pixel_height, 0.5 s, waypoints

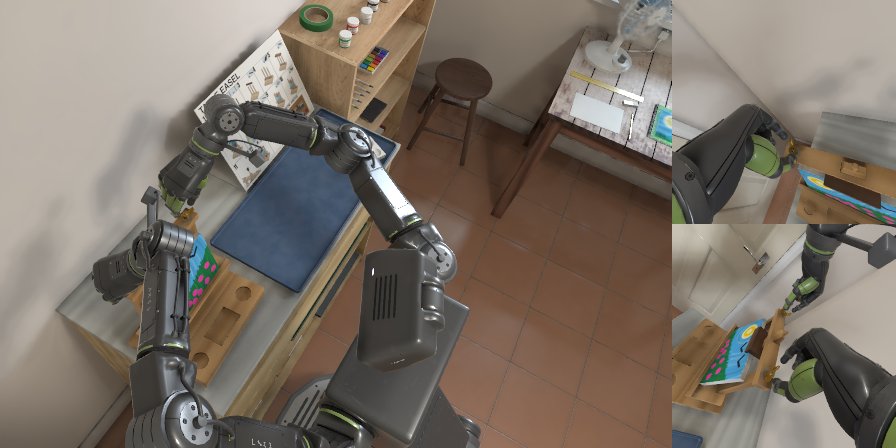R -233 904 601, -24 97 -2, -50 -14 -85, 15, tips 15 26 124, 15 68 125, 7 43 74, -10 40 66, -21 39 59. L -316 906 428, -6 98 19, 96 1 27, 15, tips 15 -26 124, 15 -68 125, 7 -44 74, -10 -40 66, -21 -39 60. Base. Camera 1276, 8 84 54, 100 -10 0

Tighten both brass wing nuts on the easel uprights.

R183206371504459507501t500500500i500499500m500500499r500499499l501500500 L125278369501461501501t500500501i500500500m500500500r500500500l500500500 B500500500
